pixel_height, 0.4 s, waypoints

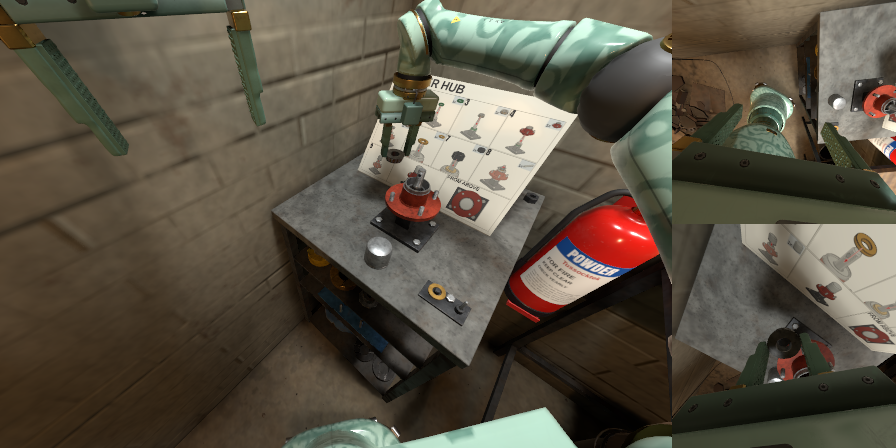R 141 269 484, -1 100 0, 99 1 12, 45. L -134 88 208, 0 100 2, 89 -1 46, 110. Base. Camera 431, 0 73 68, 100 0 0

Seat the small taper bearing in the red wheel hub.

R418137222500476499490 L189122344 B500500500
